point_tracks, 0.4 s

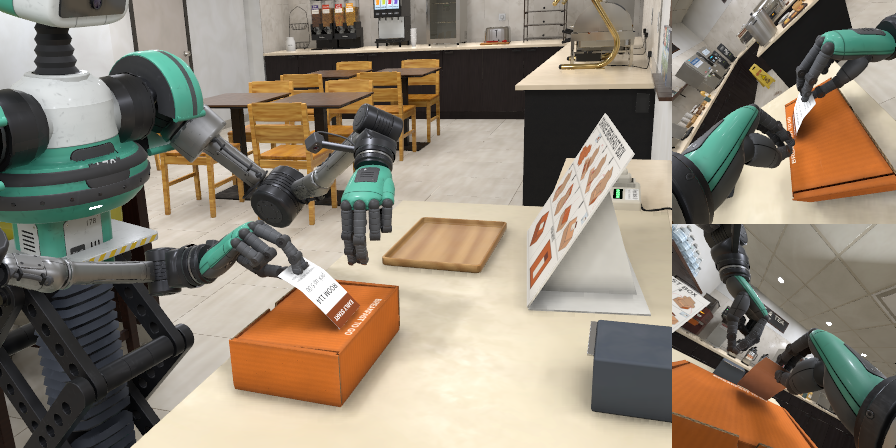R -57 62 1026, 87 43 -23, 31 -86 -42, 0, tips 15 40 124, 24 51 125, 5 50 124, -10 43 56, -22 41 51. L 33 47 1075, 2 99 11, 22 -11 97, 0, tips 15 -42 124, 24 -50 125, 5 -50 125, -10 -41 60, -22 -41 54. Base. Camera 495, -5 -96 -28
0: (224.6, 230.7, 1.054)
1: (293.1, 272.6, 1.030)
2: (297.1, 260.9, 1.021)
3: (0.015, 0.040, 0.124)
4: (0.024, 0.051, 0.125)
5: (0.005, 0.050, 0.124)
6: (-0.010, 0.043, 0.056)
7: (-0.022, 0.041, 0.051)
10: (355.8, 174.0, 1.062)
11: (358.6, 253.3, 1.085)
12: (356.0, 255.4, 1.066)
13: (0.015, -0.042, 0.124)
14: (0.024, -0.050, 0.125)
15: (0.005, -0.050, 0.125)
16: (-0.010, -0.041, 0.060)
17: (-0.022, -0.041, 0.054)
base: (0.000, 0.000, 0.000)

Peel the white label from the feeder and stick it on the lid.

0: (222.1, 237.6, 1.059)
1: (286.6, 286.3, 1.040)
2: (291.8, 275.7, 1.032)
3: (0.017, 0.050, 0.120)
4: (0.022, 0.045, 0.122)
5: (0.005, 0.044, 0.121)
6: (-0.010, 0.042, 0.056)
7: (-0.021, 0.041, 0.052)
10: (343.3, 199.0, 1.014)
11: (346.7, 281.4, 1.037)
12: (343.8, 284.2, 1.018)
13: (0.015, -0.045, 0.123)
14: (0.023, -0.049, 0.125)
15: (0.005, -0.049, 0.124)
17: (-0.020, -0.040, 0.054)
